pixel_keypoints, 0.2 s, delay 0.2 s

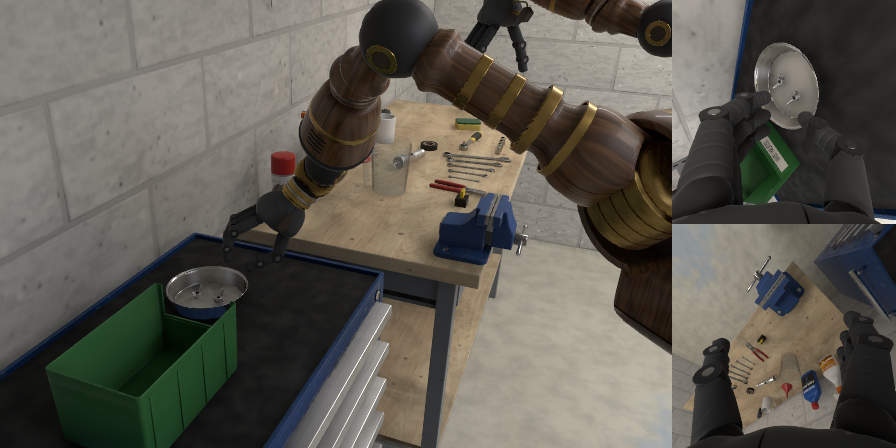R 338 -334 1298, -2 90 43, -92 15 -36, 126, tips 0 -75 145, 23 74 147, 0 74 147, -23 74 147. L -173 59 1116, -68 70 23, 72 57 39, 31, tips 0 26 145, 23 -23 147, 0 -23 147, -23 -23 147. Camera 639, 2 -90 -43

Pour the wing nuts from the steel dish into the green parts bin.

R664176500 L454505517421583516402563518t500497500i500503500m500503500r500503500
